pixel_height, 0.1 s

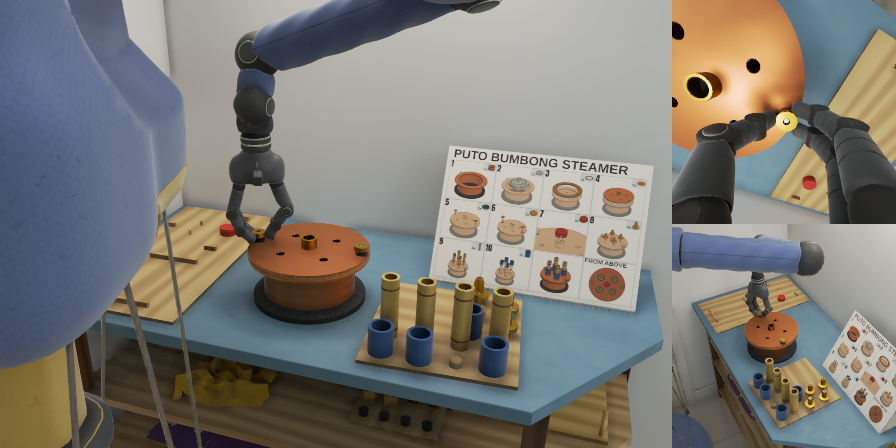R -156 562 1244, 0 100 0, -100 0 -6, 18, tips 0 -20 176, 15 19 178, -15 20 178. Base. Camera 696, 0 40 92, 100 0 0

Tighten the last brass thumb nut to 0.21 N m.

R259230135500547500485t500511496i500490497m500490497 B500500500
